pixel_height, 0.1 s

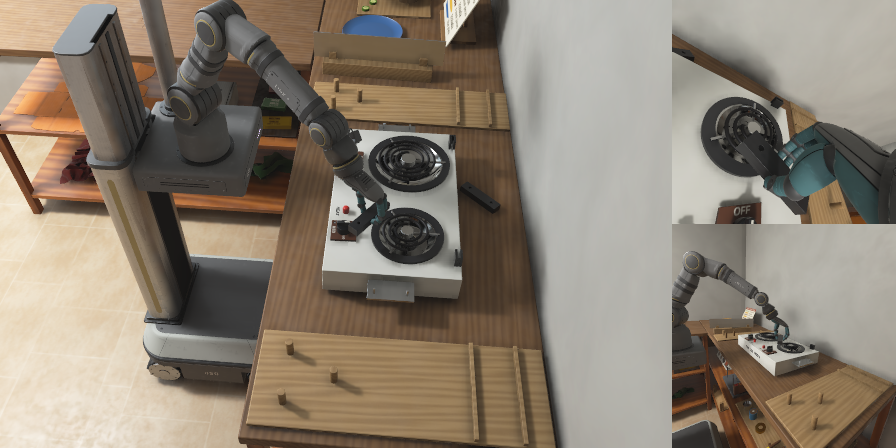R 71 987 919, 0 100 0, 77 0 -64, 21, tips 13 22 105, 17 55 105, 3 55 106. Base. Camera 1140, 0 74 67, 100 0 0

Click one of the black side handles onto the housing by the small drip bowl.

R369213152500500500485t501516495i500491497m500493498 B516452500
